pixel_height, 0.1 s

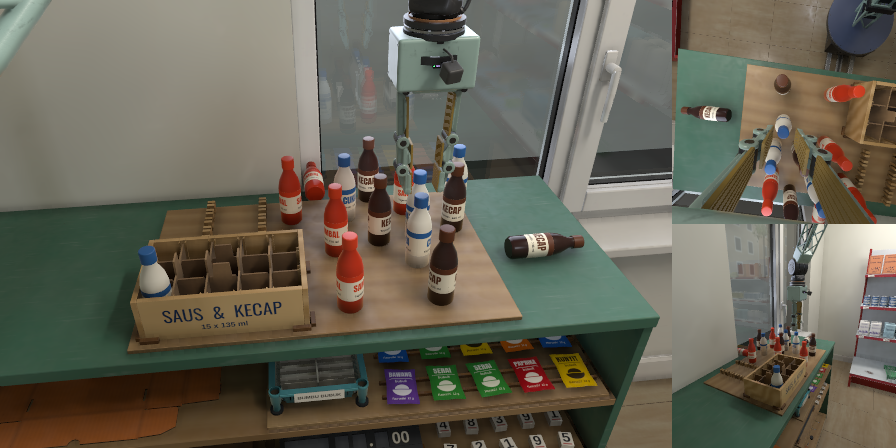R 138 454 834, 0 100 0, -99 0 -10, 42. Base. Camera 647, -1 55 84, 100 2 0

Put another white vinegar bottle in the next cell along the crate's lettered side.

R422183179500500500500 B500500500
